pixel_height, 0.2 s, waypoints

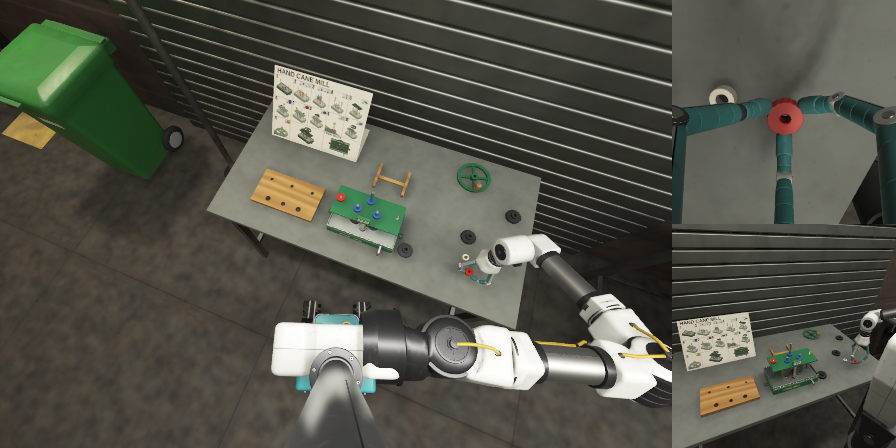R 492 1102 236, -1 100 1, -59 0 -81, 25, tips 0 -18 199, 17 10 199, -16 10 200. Base. Camera 1150, -1 93 36, 100 1 0

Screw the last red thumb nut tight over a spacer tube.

R469267077500477500485t500516495i479487492m521487492 B500501500
